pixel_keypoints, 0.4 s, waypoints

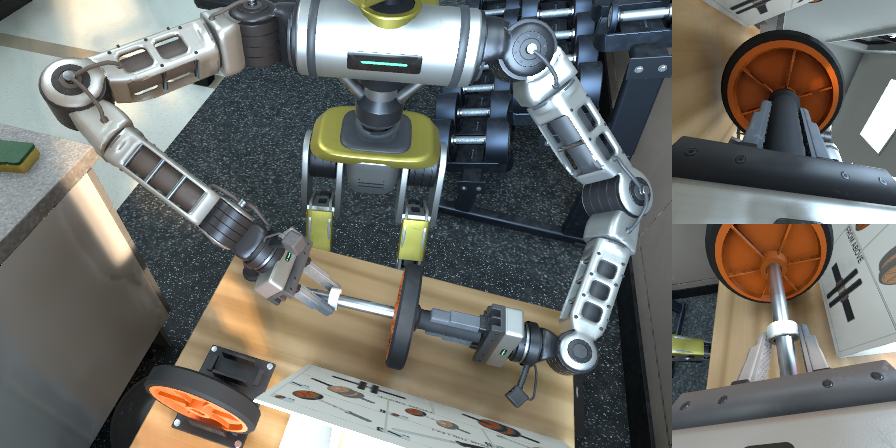R -12 122 754, 72 58 37, -24 71 -67, 34. L 160 158 729, -97 -20 13, 3 -65 -76, 32. Base. Camera 763, 1 -63 -78

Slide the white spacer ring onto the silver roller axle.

R484564485540607482535641490 L674671500601636504596654494 B500500500
